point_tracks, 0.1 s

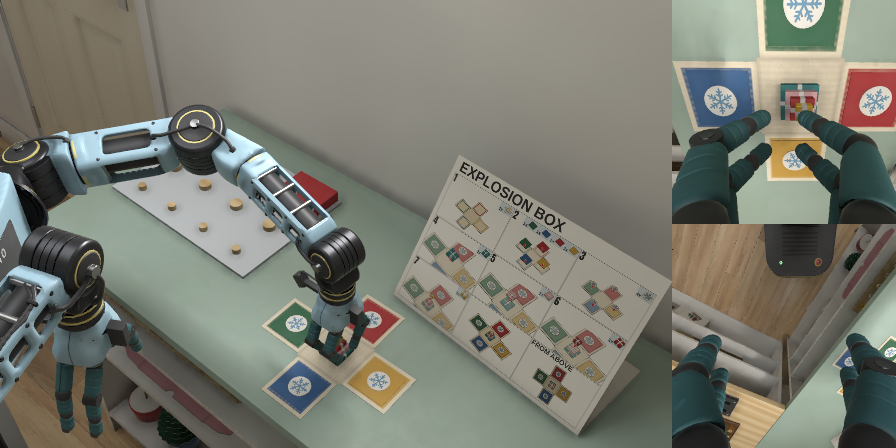R -300 202 995, 0 73 68, 19 -67 72, 112, tips 19 -66 131, 19 66 131, -19 66 131, -19 -66 131. L 3 208 1335, 1 73 69, 66 -52 55, 24, tips 19 20 131, 19 -20 131, -19 -20 131, -19 19 131. Base. Camera 1121, 0 -73 -68
0: (81.4, 319.7, 0.913)
1: (80.2, 423.7, 0.948)
2: (121.9, 340.1, 1.042)
3: (0.019, -0.066, 0.131)
4: (0.019, 0.066, 0.131)
5: (-0.019, 0.066, 0.131)
6: (-0.019, -0.066, 0.131)
10: (336.2, 297.6, 1.253)
11: (345.0, 335.9, 1.347)
12: (328.3, 351.4, 1.323)
13: (0.019, 0.020, 0.131)
14: (0.019, -0.020, 0.131)
15: (-0.019, -0.020, 0.131)
16: (-0.019, 0.019, 0.131)
base: (0.000, 0.000, 0.000)

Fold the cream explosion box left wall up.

0: (82.4, 319.8, 0.913)
1: (81.0, 423.7, 0.948)
2: (122.6, 340.1, 1.042)
10: (336.6, 290.9, 1.242)
11: (345.2, 330.5, 1.336)
12: (328.5, 345.7, 1.312)
13: (0.018, 0.020, 0.131)
15: (-0.019, -0.020, 0.130)
